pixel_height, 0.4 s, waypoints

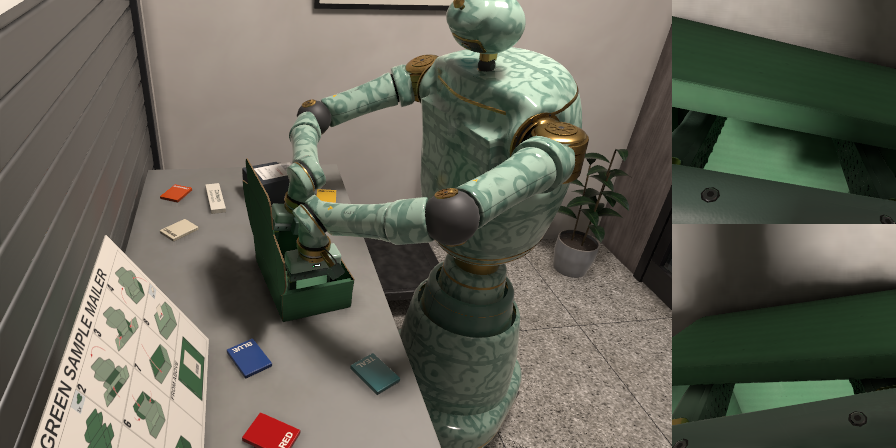R -86 763 1078, -21 98 -2, 91 21 36, 66. L -19 774 925, -2 100 5, -93 0 -36, 75. Base. Camera 790, 2 53 85, 100 -5 0

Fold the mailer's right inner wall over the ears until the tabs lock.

R282248031498499506460 L310298005500499499501 B500500501
